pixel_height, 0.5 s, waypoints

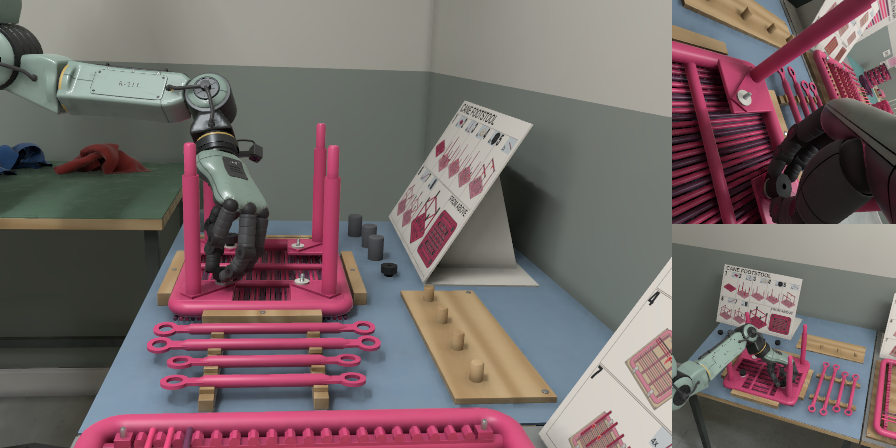R -151 317 899, -23 95 -20, 64 0 -77, 20, tips 13 35 148, 32 70 148, 10 78 151, -13 52 67. Base. Camera 372, 1 27 96, 100 -3 0

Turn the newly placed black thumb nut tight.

R223266055500500500518t506494501i499515502m499506499r500498509 B500500500
